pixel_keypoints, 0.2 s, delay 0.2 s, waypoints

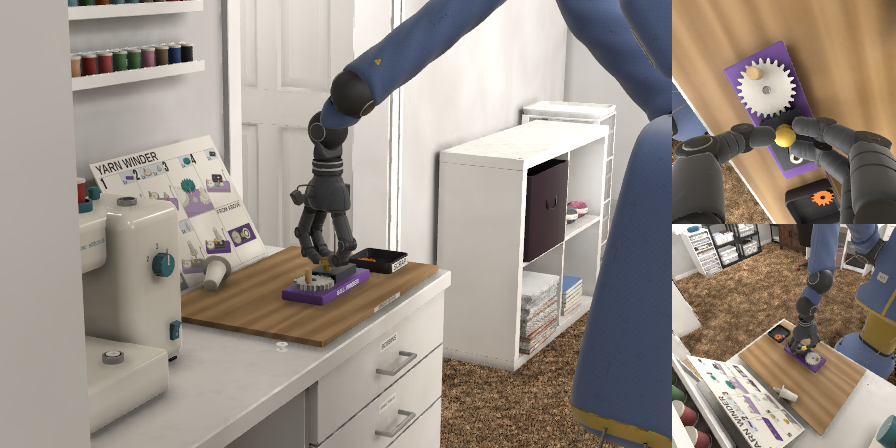R -17 76 2140, -1 97 24, -58 -20 79, 18, tips 0 -21 158, 15 19 160, -15 19 160. Camera 1426, 0 -97 -23

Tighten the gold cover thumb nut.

R491469500493559504487555497t500505497i500495498m500495498
